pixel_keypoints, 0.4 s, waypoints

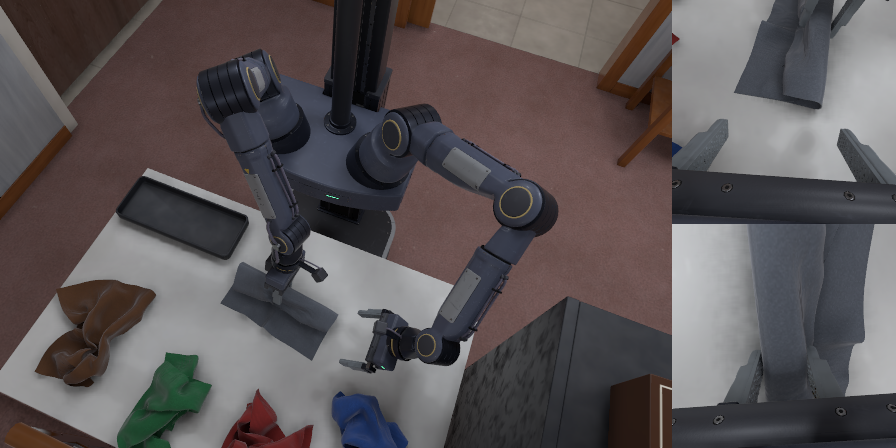R -130 165 1166, -15 65 75, -41 65 -64, 41. L 44 260 1093, -69 9 72, 36 -81 45, 110. Base. Camera 1940, 5 -47 -88

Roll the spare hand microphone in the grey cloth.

R452552506452587501441609504 L559675500 B500500500
